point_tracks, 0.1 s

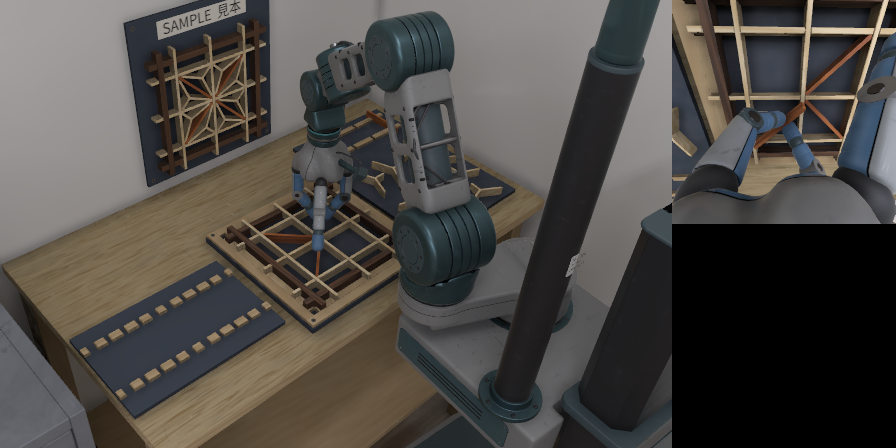R -30 -25 1430, -5 79 61, -100 -6 -1, 0, tips 0 -10 158, 129 0 133, 0 9 158, -121 0 140. Base. Camera 1759, 5 -77 -64
0: (321.8, 157.0, 1.357)
1: (324.6, 210.2, 1.430)
2: (314.2, 209.6, 1.430)
3: (0.000, -0.010, 0.158)
4: (0.129, 0.000, 0.133)
5: (0.000, 0.009, 0.158)
6: (-0.121, 0.000, 0.140)
base: (0.000, 0.000, 0.000)

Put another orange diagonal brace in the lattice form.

0: (322.0, 158.1, 1.362)
1: (325.0, 211.4, 1.434)
2: (314.6, 210.9, 1.434)
3: (0.000, -0.003, 0.155)
4: (0.128, 0.000, 0.133)
5: (0.000, -0.002, 0.152)
